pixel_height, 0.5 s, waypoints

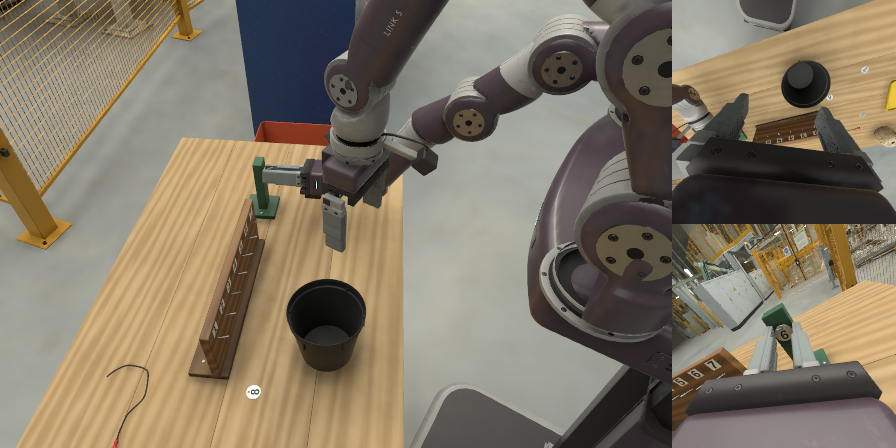R -140 675 812, -100 0 9, 9 34 94, 24. L 29 497 497, 0 100 0, -53 0 -85, 94. Camera 782, 0 71 70, 100 0 0

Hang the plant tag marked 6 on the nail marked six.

R273171112499500485495 L354218285500500500500
